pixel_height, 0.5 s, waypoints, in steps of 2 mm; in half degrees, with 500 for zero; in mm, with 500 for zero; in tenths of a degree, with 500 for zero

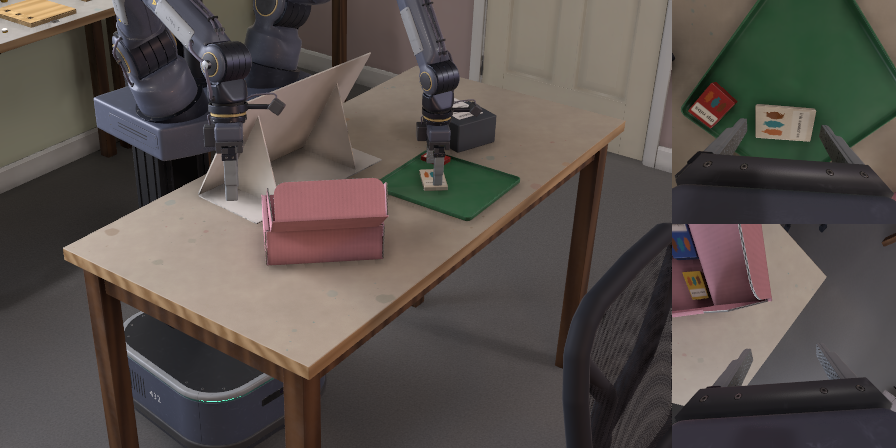R -189 852 1626, 2 97 -23, 8 -23 -97, 92. L 224 1060 2109, 0 100 0, 5 0 -100, 104. Base. Camera 1897, 0 50 87, 100 0 0

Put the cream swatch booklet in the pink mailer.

R231186522500500500499 L433175409500500500497 B500500500
